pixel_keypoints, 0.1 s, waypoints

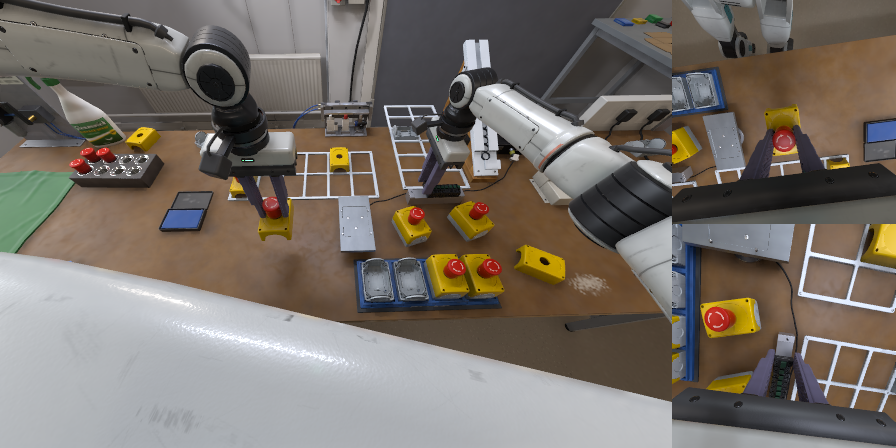R 254 -113 635, 0 53 85, -5 -85 53, 35. L -128 -29 462, 0 55 84, -100 3 -2, 35. Base. Head 13 57. Camera 546, 0 -54 -84

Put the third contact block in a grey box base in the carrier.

R608381476591443483587425476 L420411498426478500449477499 B500500500 E498497
